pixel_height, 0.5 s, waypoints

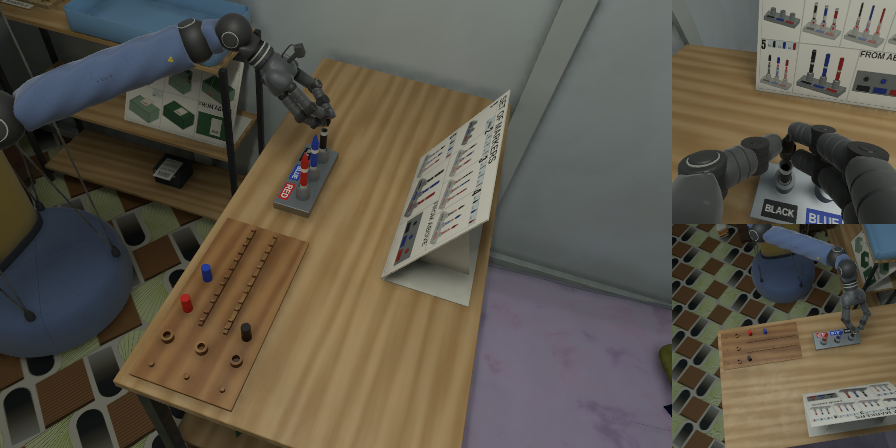R 34 716 963, 77 62 -11, -17 3 -99, 6, tips 0 -13 176, 15 13 178, -15 19 178. Base. Camera 886, 6 76 65, 100 -8 0

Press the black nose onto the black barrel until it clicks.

R321117151500500499494t500508497i500495499m500493498 B499500500
